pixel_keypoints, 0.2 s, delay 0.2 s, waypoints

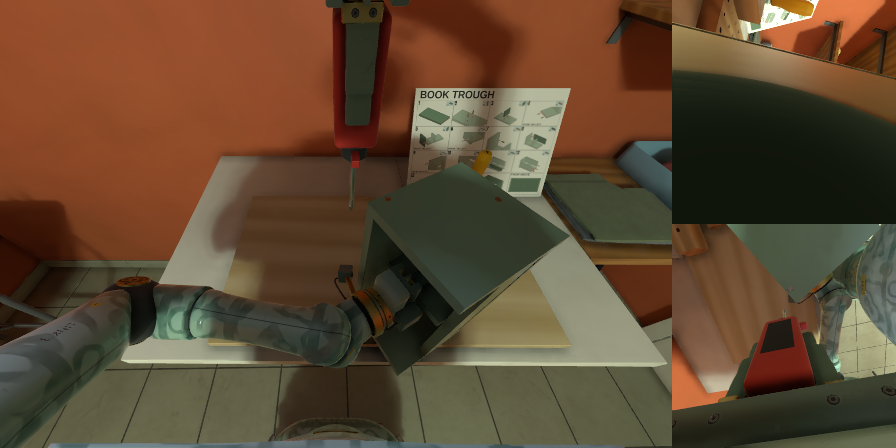R 19 -117 233, 2 63 78, 0 78 -63, 42. L 171 78 426, 87 -38 32, 0 -64 -77, 15. Base. Head 0 50. Camera 557, 0 -64 -77

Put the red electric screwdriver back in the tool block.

R559200995540359792544394857 L541621509601565522597573496 B500500500 E501500
